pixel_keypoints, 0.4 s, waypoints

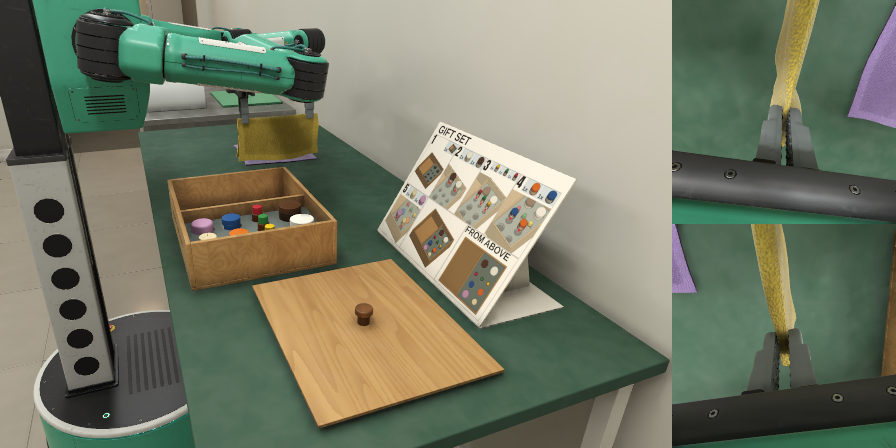R -268 -308 1468, -1 90 43, 37 40 -84, 10. L -82 -335 1533, -2 90 43, -36 -41 84, 5. Base. Camera 544, 1 -91 -42

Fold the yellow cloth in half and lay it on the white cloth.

R404279499407340497408342502 L472274500471333497473335502 B450472500
